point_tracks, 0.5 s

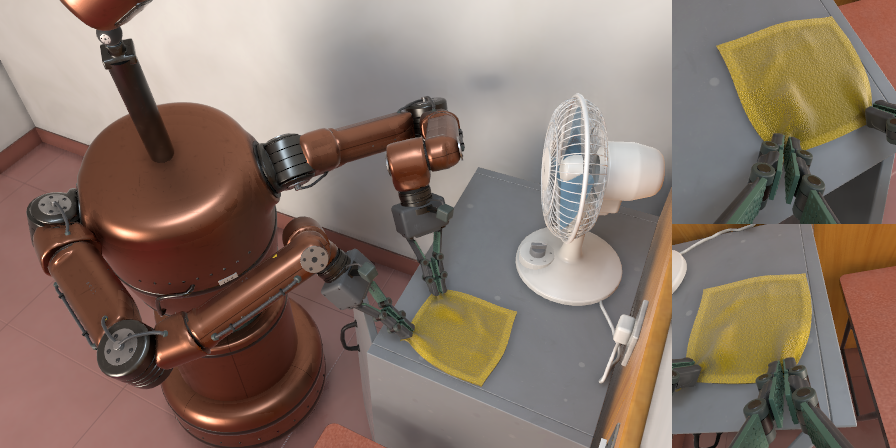R 129 200 1209, 69 64 33, -34 70 -63, 3. L 205 123 1278, 26 93 28, -93 32 -20, 4. Camera 1839, -9 -70 -71
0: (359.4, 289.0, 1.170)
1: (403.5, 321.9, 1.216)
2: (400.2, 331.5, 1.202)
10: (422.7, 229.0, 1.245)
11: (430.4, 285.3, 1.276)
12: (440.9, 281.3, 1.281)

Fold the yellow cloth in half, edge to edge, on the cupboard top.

0: (361.8, 279.6, 1.144)
1: (406.5, 314.1, 1.190)
2: (403.6, 322.7, 1.177)
10: (426.1, 219.5, 1.220)
11: (433.5, 277.2, 1.251)
12: (444.9, 272.9, 1.256)
